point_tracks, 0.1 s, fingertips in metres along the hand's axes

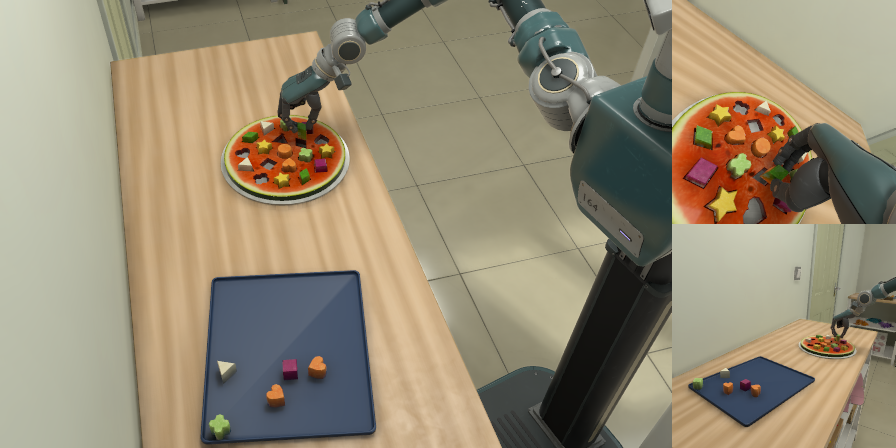R -77 -219 1548, 1 68 73, -100 7 -5, 15, tips 15 31 124, 23 61 125, 6 60 125, -11 43 56, -22 42 51. Base. Camera 1067, 0 -67 -74
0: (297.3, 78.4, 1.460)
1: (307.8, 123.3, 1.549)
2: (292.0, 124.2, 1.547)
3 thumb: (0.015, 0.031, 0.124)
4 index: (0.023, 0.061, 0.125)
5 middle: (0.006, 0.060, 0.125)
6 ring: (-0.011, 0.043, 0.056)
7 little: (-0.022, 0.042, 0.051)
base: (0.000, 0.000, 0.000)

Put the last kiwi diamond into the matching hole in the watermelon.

0: (295.9, 80.0, 1.460)
1: (303.3, 124.6, 1.549)
2: (294.1, 125.4, 1.548)
3 thumb: (0.016, 0.041, 0.121)
4 index: (0.023, 0.056, 0.123)
5 middle: (0.006, 0.054, 0.123)
7 little: (-0.021, 0.041, 0.051)
